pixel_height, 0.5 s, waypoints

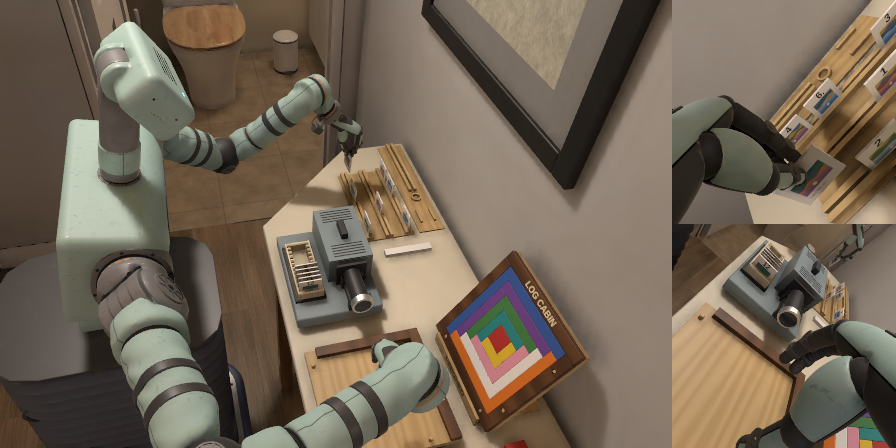R 115 841 479, 0 100 0, -9 0 100, 68, tips 13 -1 104, 18 80 105, 4 79 105. L 74 897 1171, 0 100 -1, -98 0 -18, 0, tips 13 -35 105, 18 -47 106, 4 -46 106. Base. Camera 1013, 3 71 71, 100 -5 0

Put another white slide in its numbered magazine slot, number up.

R381378172500500500501t500499501i500500500m500500500 L343144181497539500500t501489496i500507498m500504498 B500500500
